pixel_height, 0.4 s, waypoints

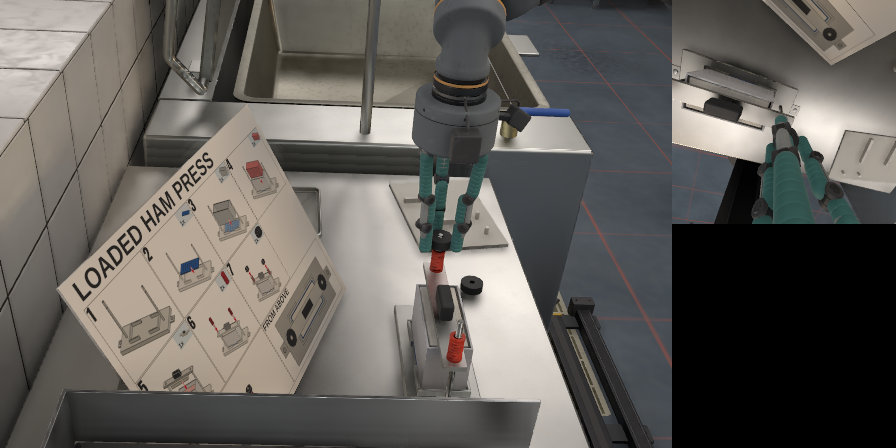R 163 559 852, 1 100 -1, -90 1 44, 31. Base. Camera 706, 3 54 84, 100 -5 0

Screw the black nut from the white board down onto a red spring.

R439235148500603499496 B500500500
